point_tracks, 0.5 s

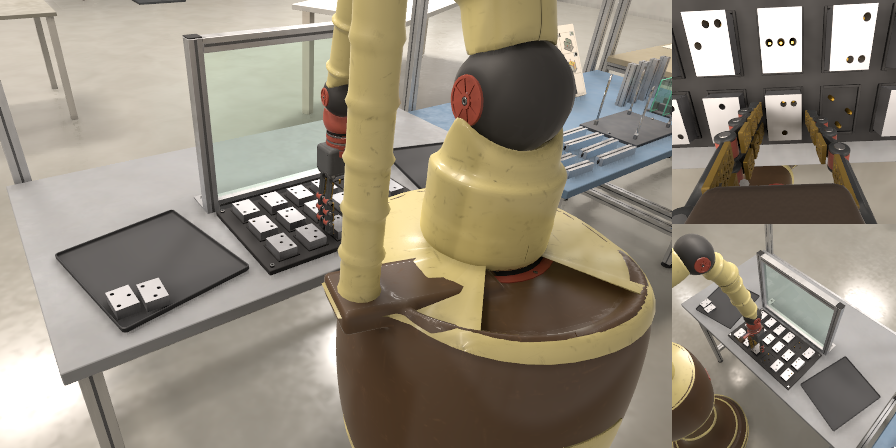R 6 -13 1142, -3 85 53, 83 -28 49, 52. Base. Camera 648, 4 -84 -54
0: (339.7, 168.0, 1.079)
1: (324.2, 221.7, 1.125)
2: (351.3, 212.8, 1.160)
base: (0.000, 0.000, 0.000)

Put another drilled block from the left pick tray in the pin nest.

0: (305.3, 161.7, 1.020)
1: (291.2, 222.7, 1.053)
2: (319.2, 205.4, 1.114)
